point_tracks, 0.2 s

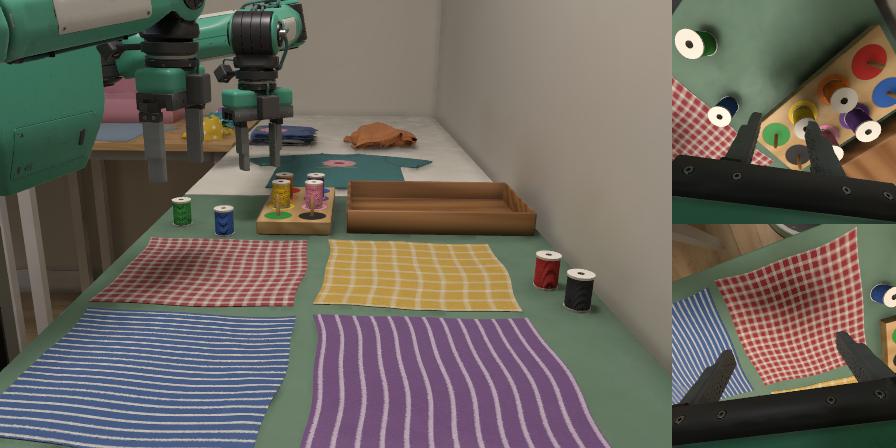R -206 -80 817, -1 96 30, 17 -29 94, 110. L -130 -107 1072, 0 96 29, 81 -17 56, 48. Base. Camera 321, 1 -96 -29
0: (170.6, 66.6, 0.781)
1: (155.1, 172.1, 0.755)
2: (195.8, 152.2, 0.878)
10: (256.4, 88.7, 1.037)
11: (276.0, 158.0, 1.092)
12: (241.1, 162.6, 1.053)
base: (0.000, 0.000, 0.000)

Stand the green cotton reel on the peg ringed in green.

0: (170.8, 66.7, 0.781)
1: (155.4, 172.1, 0.755)
2: (196.0, 152.3, 0.878)
10: (236.2, 90.2, 1.031)
11: (256.8, 159.8, 1.086)
12: (220.9, 164.4, 1.047)
